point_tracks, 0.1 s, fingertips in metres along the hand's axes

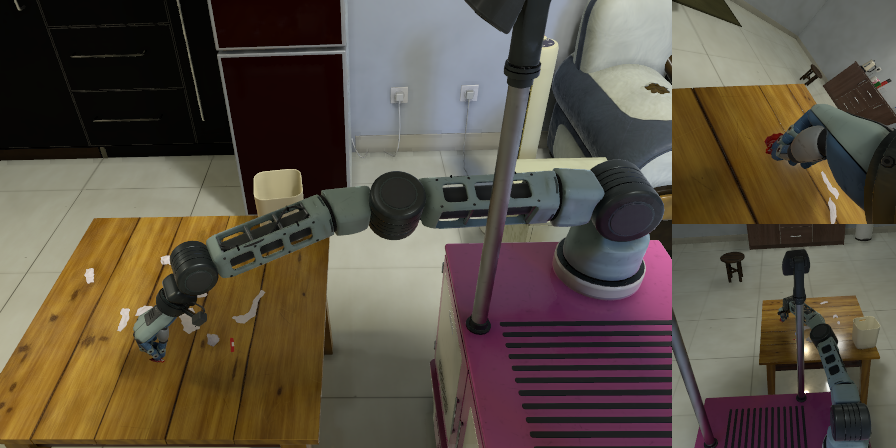R -362 264 1129, 0 78 63, -91 26 -32, 0, tips 12 36 105, 17 42 105, 4 40 106, -11 38 102, -23 40 92. Camera 1517, -4 -79 -62
0: (144.8, 312.9, 1.054)
1: (162.3, 350.9, 1.133)
2: (152.3, 354.2, 1.126)
3 thumb: (0.012, 0.036, 0.105)
4 index: (0.017, 0.042, 0.105)
5 middle: (0.004, 0.040, 0.106)
6 ring: (-0.011, 0.038, 0.102)
7 little: (-0.023, 0.040, 0.092)

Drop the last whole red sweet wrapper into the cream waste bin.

0: (143.6, 308.0, 1.047)
1: (161.2, 346.6, 1.126)
2: (151.2, 349.9, 1.119)
3 thumb: (0.014, 0.052, 0.099)
4 index: (0.016, 0.034, 0.102)
5 middle: (0.004, 0.035, 0.104)
6 ring: (-0.011, 0.039, 0.102)
7 little: (-0.024, 0.040, 0.092)
